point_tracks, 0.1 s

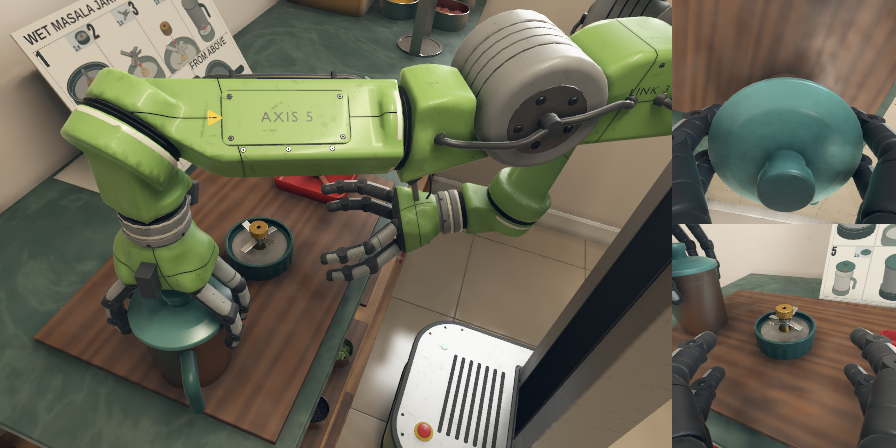R -5 8 684, -98 15 13, -1 -71 70, 119, tips 18 -67 147, 18 67 147, -18 67 146, -18 -67 147. L -172 106 541, -7 70 71, 99 13 -2, 104, tips 19 59 147, 18 -60 147, -18 -60 147, -18 59 146. Base. Camera 568, 7 -70 -71
0: (415.7, 215.8, 0.668)
1: (332.3, 266.0, 0.635)
2: (331.4, 196.0, 0.732)
3: (0.018, -0.067, 0.147)
4: (0.018, 0.067, 0.147)
5: (-0.018, 0.067, 0.146)
6: (-0.018, -0.067, 0.147)
10: (163.5, 245.9, 0.456)
11: (236.8, 323.7, 0.539)
12: (129.5, 309.5, 0.542)
13: (0.019, 0.059, 0.147)
14: (0.018, -0.060, 0.147)
15: (-0.018, -0.060, 0.147)
16: (-0.018, 0.059, 0.146)
base: (0.000, 0.000, 0.000)

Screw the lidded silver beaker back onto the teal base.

0: (415.7, 215.8, 0.668)
1: (332.2, 265.8, 0.635)
2: (331.3, 196.1, 0.732)
3: (0.018, -0.067, 0.146)
10: (163.7, 245.8, 0.456)
11: (231.0, 322.9, 0.539)
12: (135.3, 310.2, 0.542)
13: (0.019, 0.055, 0.147)
14: (0.018, -0.049, 0.147)
15: (-0.018, -0.048, 0.147)
16: (-0.018, 0.051, 0.146)
